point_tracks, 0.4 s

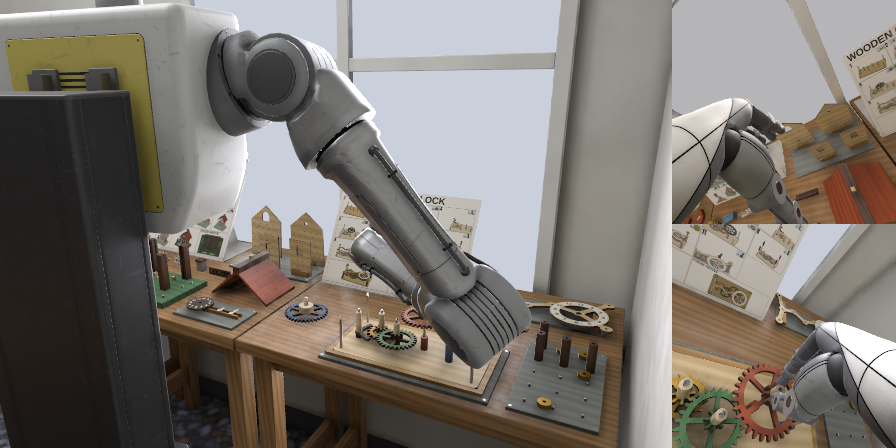R 191 168 1111, 4 95 30, 76 -22 61, 1, tips 17 38 134, 18 62 135, 7 49 68, -12 47 60. L -281 -168 1396, 2 96 29, -33 28 -90, 104, tips 9 10 133, 25 -112 135, 6 -113 135, -11 -113 131. Base. Camera 607, -2 -96 -29
0: (425.3, 249.1, 1.075)
1: (421.2, 303.4, 1.104)
2: (427.7, 300.3, 1.117)
3: (0.017, 0.038, 0.134)
4: (0.018, 0.062, 0.135)
5: (0.007, 0.049, 0.068)
6: (-0.012, 0.047, 0.060)
10: (227.1, 114.9, 1.362)
11: (218.3, 164.3, 1.341)
12: (241.9, 156.6, 1.452)
13: (0.009, 0.010, 0.133)
14: (0.025, -0.112, 0.135)
15: (0.006, -0.113, 0.135)
16: (-0.011, -0.113, 0.131)
base: (0.000, 0.000, 0.000)

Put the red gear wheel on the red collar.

0: (425.0, 253.0, 1.078)
1: (421.1, 306.8, 1.108)
2: (427.3, 303.8, 1.120)
3: (0.018, 0.053, 0.128)
4: (0.020, 0.048, 0.129)
5: (0.007, 0.048, 0.068)
10: (227.2, 115.0, 1.362)
11: (218.4, 164.5, 1.341)
12: (241.9, 156.7, 1.453)
